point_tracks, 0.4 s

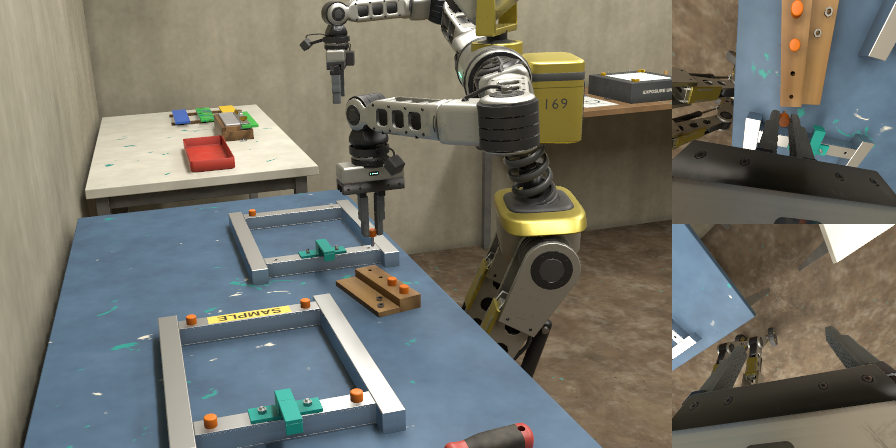R 7 -339 2045, 5 95 31, 9 -31 95, 110. L 64 8 1386, 5 95 31, -97 12 -22, 14. Base. Camera 533, -5 -95 -31
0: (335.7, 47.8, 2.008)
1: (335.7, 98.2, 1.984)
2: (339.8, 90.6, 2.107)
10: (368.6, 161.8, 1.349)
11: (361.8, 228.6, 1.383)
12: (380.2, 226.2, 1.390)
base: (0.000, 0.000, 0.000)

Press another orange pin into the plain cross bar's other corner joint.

0: (335.6, 47.9, 2.009)
1: (335.6, 98.3, 1.984)
2: (339.7, 90.7, 2.107)
10: (353.3, 148.0, 1.459)
11: (350.8, 209.7, 1.494)
12: (361.0, 208.5, 1.498)
